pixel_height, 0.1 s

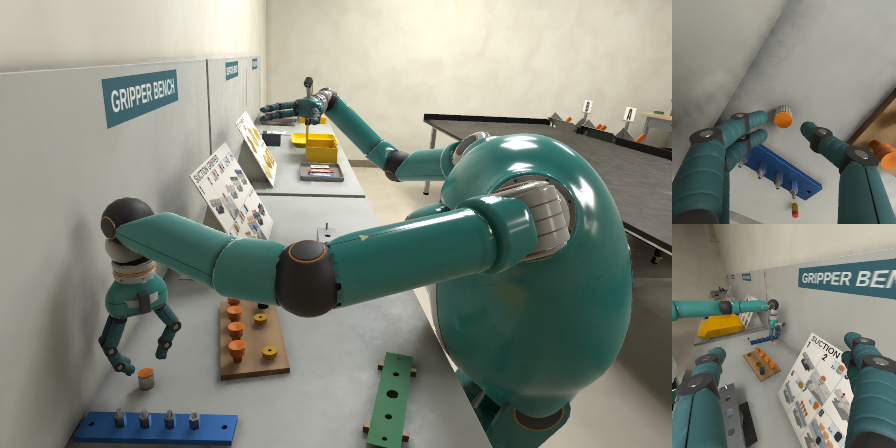R -113 157 1203, -39 13 -91, -92 -3 39, 126, tips 0 -75 146, 12 74 147, -12 74 147. L -290 478 616, 0 100 -2, 78 1 63, 36, tips 0 27 146, 12 -26 146, -12 -26 146. Base. Camera 536, 2 35 94, 100 -5 0

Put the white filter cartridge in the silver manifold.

R289116379 L144364040500500500501t500500500i500500500m500500500 B500500500
